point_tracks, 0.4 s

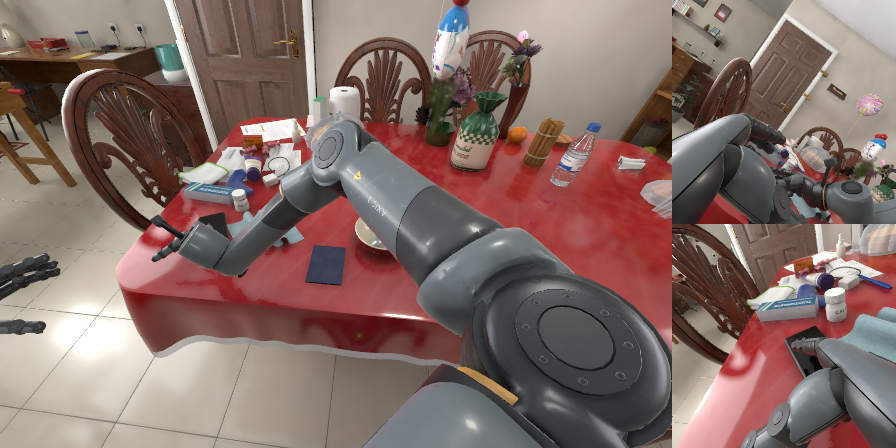R -402 60 719, -77 44 46, 19 -52 83, 96, tips 35 -15 121, 32 133 107, 6 148 107, -13 38 59. L -479 112 448, 87 -18 47, 43 75 -51, 96, tips 17 13 122, 29 -106 123, 6 -107 125, -18 -107 121. Head -38 42. Camera 566, 0 -74 -67
0: (205.3, 226.1, 0.664)
1: (163.5, 260.5, 0.671)
2: (193.1, 233.7, 0.767)
3: (0.035, -0.015, 0.121)
4: (0.032, 0.133, 0.107)
5: (0.006, 0.148, 0.107)
6: (-0.013, 0.038, 0.059)
10: (-78.8, 317.3, 0.392)
11: (33.0, 326.0, 0.419)
12: (41.4, 262.7, 0.478)
13: (0.017, 0.013, 0.122)
14: (0.029, -0.106, 0.123)
15: (0.006, -0.107, 0.125)
16: (-0.018, -0.107, 0.121)
head: (-0.671, 0.731)

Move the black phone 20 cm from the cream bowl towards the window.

0: (207.1, 229.3, 0.671)
1: (165.6, 263.3, 0.678)
2: (194.7, 236.5, 0.774)
4: (0.032, 0.132, 0.108)
6: (-0.013, 0.038, 0.060)
10: (-78.7, 317.3, 0.392)
11: (33.1, 326.0, 0.419)
12: (41.5, 262.7, 0.478)
